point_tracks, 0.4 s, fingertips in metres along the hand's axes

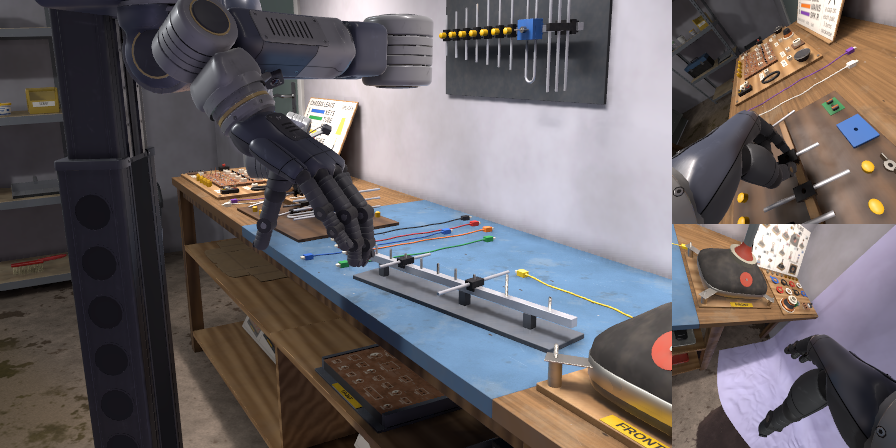R -25 20 688, 3 97 25, 91 8 -41, 96, tips 15 -12 123, 21 106 124, 4 106 125, -13 107 122, -28 104 102. L -113 -105 1990, 17 92 35, 48 24 -84, 5, tips 15 -32 125, 16 -61 126, 7 -44 66, -10 -41 59, -21 -41 53. Base. Camera 452, -4 -97 -24
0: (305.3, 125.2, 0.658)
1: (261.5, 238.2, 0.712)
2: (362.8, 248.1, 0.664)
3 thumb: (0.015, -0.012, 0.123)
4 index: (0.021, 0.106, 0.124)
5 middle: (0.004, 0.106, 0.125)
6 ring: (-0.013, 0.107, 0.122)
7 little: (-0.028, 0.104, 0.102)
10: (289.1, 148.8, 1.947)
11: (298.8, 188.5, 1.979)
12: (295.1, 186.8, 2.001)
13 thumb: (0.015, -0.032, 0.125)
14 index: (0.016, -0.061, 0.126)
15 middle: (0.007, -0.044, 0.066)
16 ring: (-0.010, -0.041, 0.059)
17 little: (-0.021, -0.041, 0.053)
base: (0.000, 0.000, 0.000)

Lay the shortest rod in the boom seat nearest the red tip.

0: (305.3, 125.2, 0.658)
1: (261.5, 238.1, 0.712)
2: (362.7, 248.0, 0.664)
10: (288.8, 139.3, 1.937)
11: (298.2, 179.2, 1.970)
12: (295.4, 178.0, 1.987)
13 thumb: (0.015, -0.038, 0.123)
14 index: (0.016, -0.055, 0.124)
15 middle: (0.006, -0.044, 0.066)
16 ring: (-0.010, -0.042, 0.060)
17 little: (-0.021, -0.041, 0.054)
